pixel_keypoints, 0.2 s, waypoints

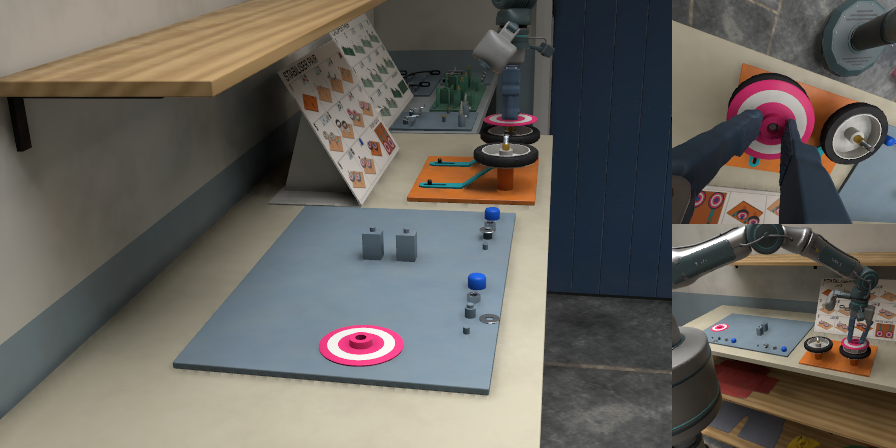R 364 -230 1777, 1 98 22, -23 21 -95, 28. Base. Camera 536, -5 -94 -34

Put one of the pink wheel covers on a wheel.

R674255502671340494671342509 B500500500
